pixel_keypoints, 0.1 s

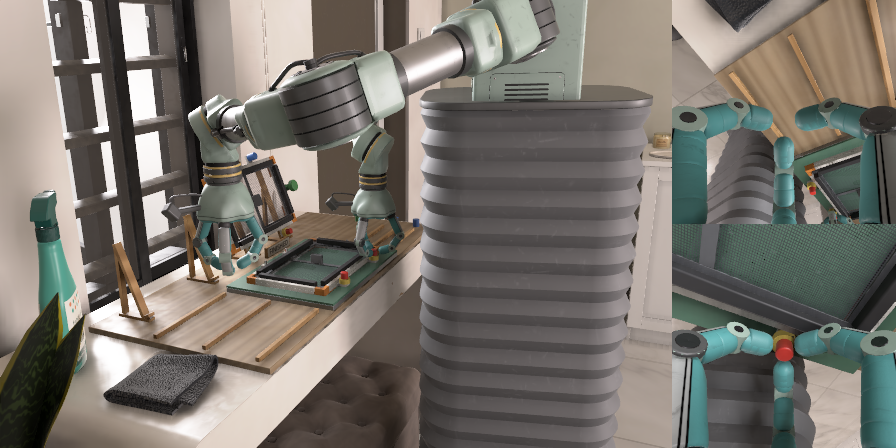R 83 66 1392, 3 96 29, 56 -25 79, 21, tips 0 -19 132, 16 10 132, -16 9 132. L -173 76 1038, 3 96 28, -90 -10 43, 22, tips 0 19 133, 16 -10 133, -17 -10 133. Base. Camera 504, -3 -96 -28

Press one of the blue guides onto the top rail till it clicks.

R538450502533534500543525503t500500499i501500500m500500500 L389462500t500500500i500500500m500500500 B500500500
